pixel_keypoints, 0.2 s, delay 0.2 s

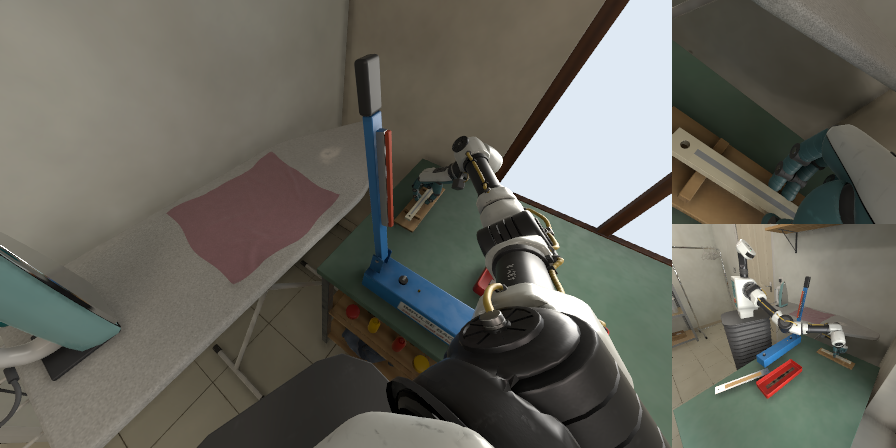R 295 -87 855, -4 64 77, -79 -49 37, 18, tips 15 29 125, 24 62 125, 6 62 126, -10 40 66, -21 39 59. Base. Head -33 46. Camera 622, 4 -64 -77

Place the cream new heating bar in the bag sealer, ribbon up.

R597418500588462504582459497t501510497i499496499m500494498r500500498l500501498 B500500500
